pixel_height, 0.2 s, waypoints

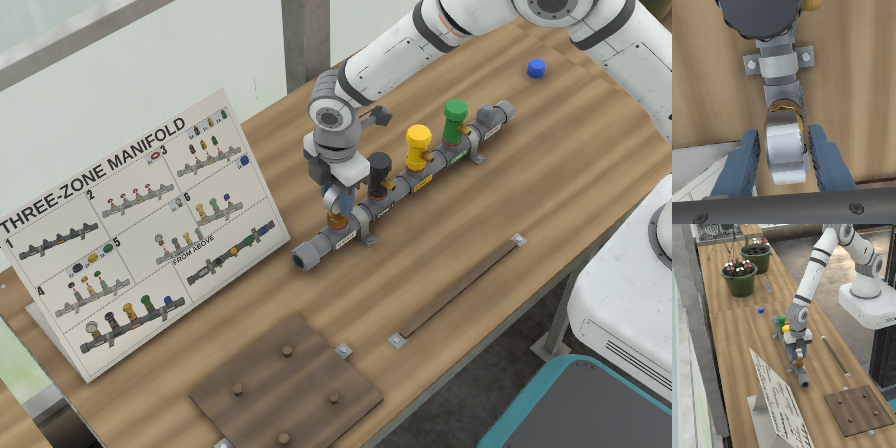R -1 1101 910, 1 100 0, 64 -1 -77, 38. Base. Camera 1228, 0 79 61, 100 0 0

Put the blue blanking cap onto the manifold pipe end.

R336195133500500501500 B500500500
